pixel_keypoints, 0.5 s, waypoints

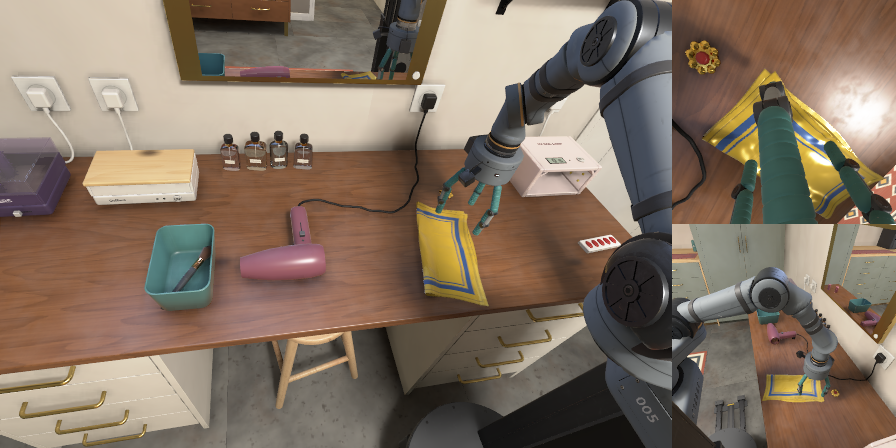R 311 -25 862, -11 65 75, 98 18 -1, 100. Base. Camera 645, 11 -66 -74

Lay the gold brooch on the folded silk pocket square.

R644408518608460516641469516 B500500500
